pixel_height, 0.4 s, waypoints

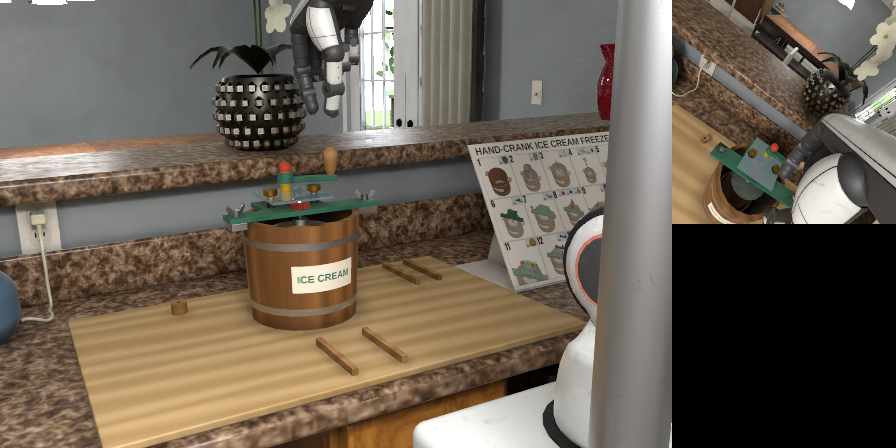R -24 55 1001, 2 100 1, -43 0 90, 26, tips 21 33 177, 22 99 178, 9 62 105, -14 57 94, -30 56 85. Base. Camera 430, -1 24 97, 100 3 0

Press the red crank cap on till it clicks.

done
